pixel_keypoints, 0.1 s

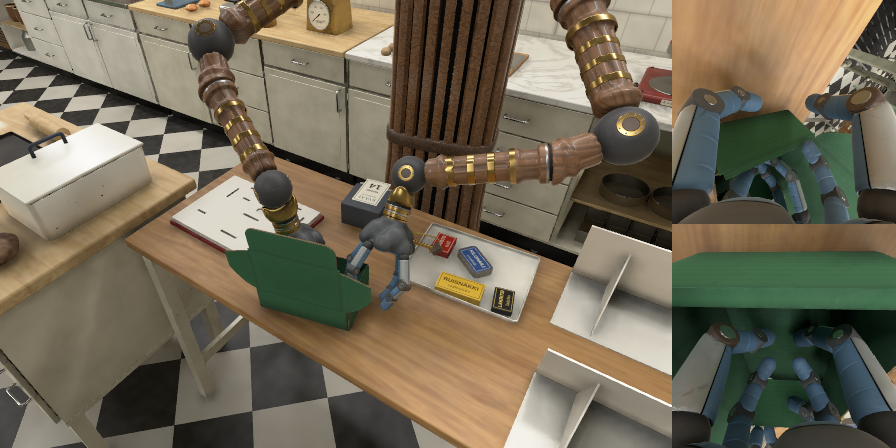R -59 158 1112, 26 82 50, 89 -41 20, 40, tips 0 -30 179, 29 1 178, 0 29 179, -29 0 179. L 78 159 1040, -30 95 12, 63 29 -72, 89, tips 0 50 179, 50 0 179, -6 -58 180, -50 0 179. Base. Camera 863, -3 -76 -65

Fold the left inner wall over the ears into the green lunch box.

R460540509463606508487588509t500498501i535497508m500500500r500500500 L551530495550617499522592493t500500500i499500500m510515497r501499500 B500500500
